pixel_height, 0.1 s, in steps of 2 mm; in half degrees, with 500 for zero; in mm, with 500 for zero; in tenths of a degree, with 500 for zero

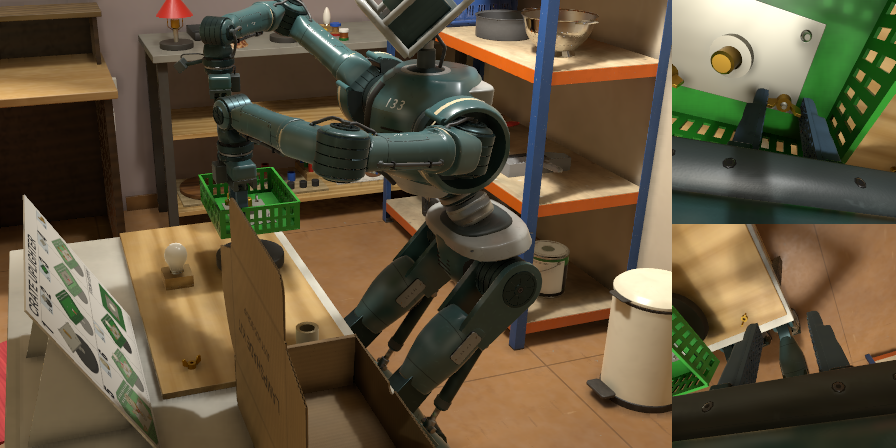R -256 549 1854, 0 100 0, -15 0 99, 44. L -187 639 1539, 1 100 2, 37 1 -93, 31. Base. Camera 1522, 0 39 92, 100 0 0

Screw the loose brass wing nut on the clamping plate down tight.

R221124486 L238214441501523501490 B500500500
